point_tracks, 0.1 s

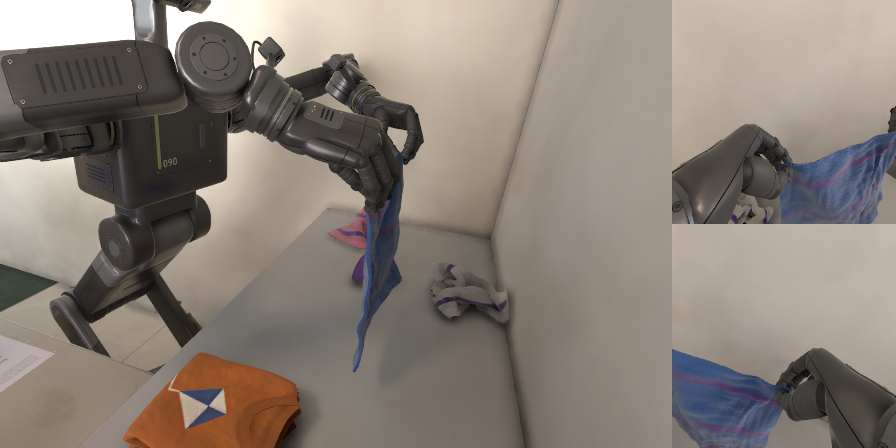R 44 -42 461, 34 69 64, 93 -12 -36, 0, tips 17 45 122, 20 58 125, 4 55 124, -12 52 122, -28 53 109. L 118 -131 682, 3 96 -27, -92 13 36, 0, tips 16 -44 122, 21 -58 125, 4 -54 124, -13 -52 122, -28 -54 109. Base. Camera 1304, 9 -91 -40
0: (338.0, 105.2, 0.384)
1: (361.8, 191.4, 0.465)
2: (377.0, 189.0, 0.458)
3: (0.017, 0.045, 0.122)
4: (0.020, 0.058, 0.125)
5: (0.004, 0.055, 0.124)
6: (-0.012, 0.052, 0.122)
7: (-0.028, 0.053, 0.109)
10: (393.7, 97.4, 0.714)
11: (392.8, 154.1, 0.685)
12: (403.4, 152.1, 0.678)
13: (0.016, -0.044, 0.122)
14: (0.021, -0.058, 0.125)
15: (0.004, -0.054, 0.124)
16: (-0.013, -0.052, 0.122)
17: (-0.028, -0.054, 0.109)
base: (0.000, 0.000, 0.000)

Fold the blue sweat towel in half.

0: (337.9, 105.8, 0.385)
1: (361.8, 191.8, 0.465)
2: (377.0, 189.4, 0.458)
3: (0.018, 0.060, 0.115)
4: (0.020, 0.045, 0.120)
5: (0.004, 0.052, 0.123)
7: (-0.027, 0.054, 0.109)
10: (393.6, 97.7, 0.714)
11: (392.8, 154.5, 0.685)
12: (403.3, 152.4, 0.678)
13: (0.018, -0.057, 0.116)
14: (0.020, -0.046, 0.120)
15: (0.004, -0.052, 0.122)
